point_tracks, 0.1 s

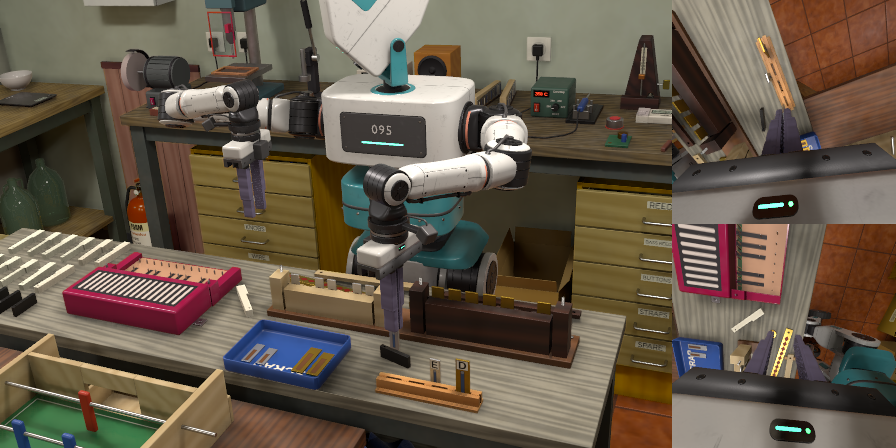R -182 -37 1874, 8 91 41, 43 -40 81, 37. L 101 173 1462, 7 91 40, -61 36 -71, 2. Base. Camera 906, -8 -91 -41
0: (247.7, 156.4, 1.825)
1: (247.6, 211.6, 1.850)
2: (260.5, 201.8, 1.897)
10: (389.6, 260.2, 1.414)
11: (389.0, 324.2, 1.454)
12: (396.1, 318.6, 1.470)
base: (0.000, 0.000, 0.000)

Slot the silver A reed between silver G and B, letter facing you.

0: (247.7, 156.3, 1.825)
1: (247.6, 211.6, 1.850)
2: (260.5, 201.8, 1.897)
10: (393.1, 232.1, 1.423)
11: (391.6, 295.5, 1.467)
12: (400.7, 291.8, 1.477)
